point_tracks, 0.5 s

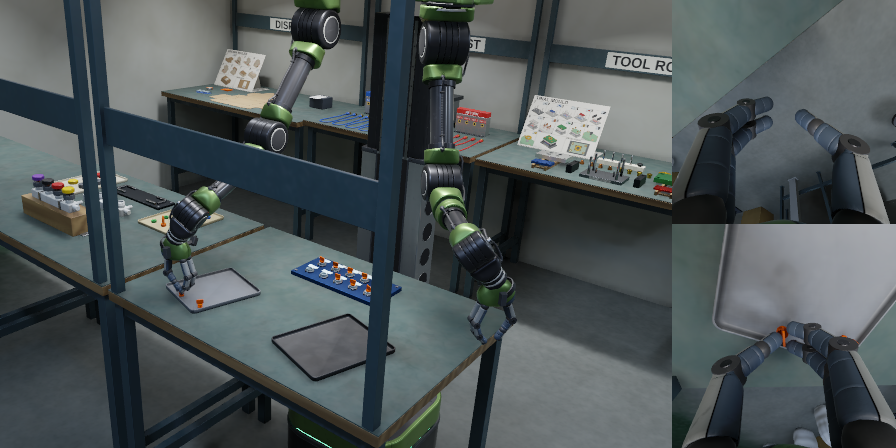R -442 178 1860, 6 95 32, 90 9 -43, 4, tips 0 -10 146, 12 12 147, -12 10 147. L 371 268 1570, -4 93 37, 98 -3 20, 24, tips 0 21 145, 12 -20 147, -12 -20 146. Base. Camera 1727, 4 -93 -37
0: (174.4, 246.1, 1.821)
1: (176.8, 284.7, 1.865)
2: (183.5, 285.9, 1.855)
3: (0.000, -0.010, 0.146)
4: (0.012, 0.012, 0.147)
5: (-0.012, 0.010, 0.147)
10: (495.7, 289.8, 1.526)
11: (497.5, 333.5, 1.574)
12: (480.5, 334.8, 1.565)
13: (0.000, 0.021, 0.145)
14: (0.012, -0.020, 0.147)
15: (-0.012, -0.020, 0.146)
base: (0.000, 0.000, 0.000)

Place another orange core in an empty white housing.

0: (178.1, 235.2, 1.813)
1: (180.8, 274.5, 1.855)
2: (186.6, 275.3, 1.847)
3: (0.000, -0.003, 0.143)
4: (0.012, 0.005, 0.146)
5: (-0.012, 0.004, 0.145)
10: (495.6, 289.9, 1.526)
11: (497.5, 333.6, 1.574)
12: (480.5, 334.8, 1.565)
13: (0.000, 0.020, 0.145)
14: (0.012, -0.021, 0.147)
15: (-0.012, -0.019, 0.146)
